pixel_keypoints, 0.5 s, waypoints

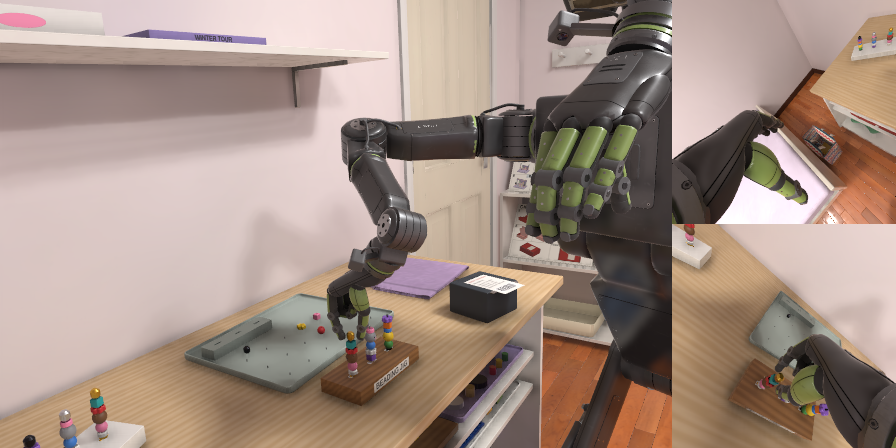R 26 193 938, 6 97 22, -79 -8 60, 7, tips 7 31 125, 23 61 126, 7 45 72, -10 41 64, -21 41 57. L 220 -11 467, 7 97 22, 84 -18 51, 96, tips 15 12 123, 21 -106 124, 4 -106 125, -13 -107 122, -28 -104 102. Base. Camera 511, -7 -97 -22

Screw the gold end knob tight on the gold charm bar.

R510564499517661502509658498t505512499i499486498m500500500l500500500 L749273499 B500500500
